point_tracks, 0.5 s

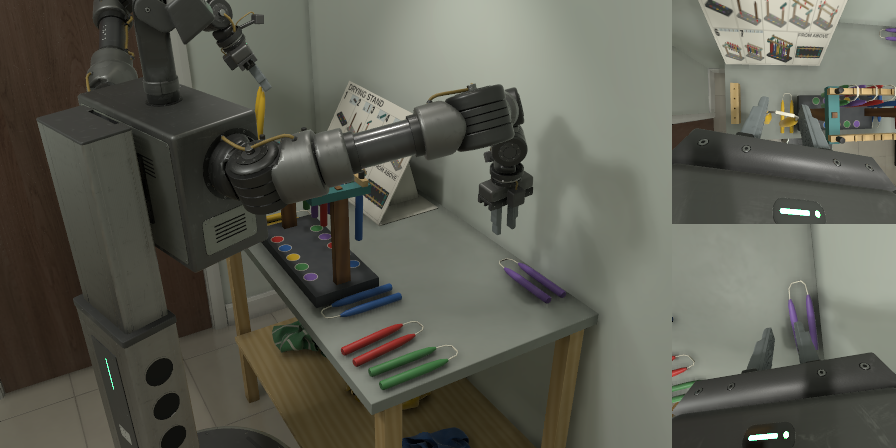R 372 3 1539, 10 81 58, 89 -34 31, 29. L -182 -358 1762, 53 67 52, 25 46 -85, 42. Base. Camera 904, -4 -87 -48
0: (505.2, 178.7, 1.470)
1: (493.9, 228.2, 1.532)
2: (511.9, 220.8, 1.547)
10: (234.4, 43.8, 1.700)
11: (265.2, 85.4, 1.735)
12: (261.1, 78.3, 1.789)
base: (0.000, 0.000, 0.000)

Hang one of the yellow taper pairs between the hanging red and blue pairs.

0: (514.5, 209.9, 1.500)
1: (506.6, 259.1, 1.555)
2: (524.2, 251.2, 1.570)
10: (250.0, 11.6, 1.615)
11: (280.2, 55.3, 1.618)
12: (287.7, 49.2, 1.662)
